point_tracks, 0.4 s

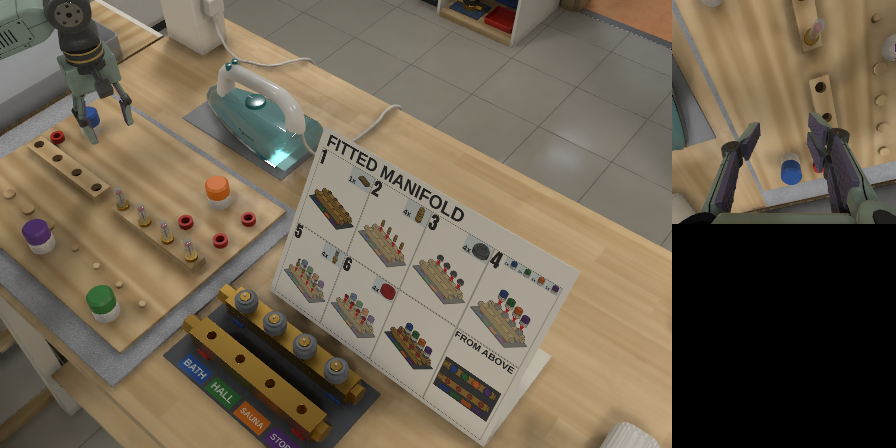R -413 -183 1301, 2 65 76, -84 42 -34, 60. Base. Camera 981, -1 -65 -76
0: (88.8, 67.9, 1.210)
1: (128.1, 113.8, 1.315)
2: (86.1, 130.1, 1.288)
base: (0.000, 0.000, 0.000)

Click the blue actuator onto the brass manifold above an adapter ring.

0: (62.2, 47.9, 1.269)
1: (99.5, 90.4, 1.379)
2: (63.5, 110.8, 1.343)
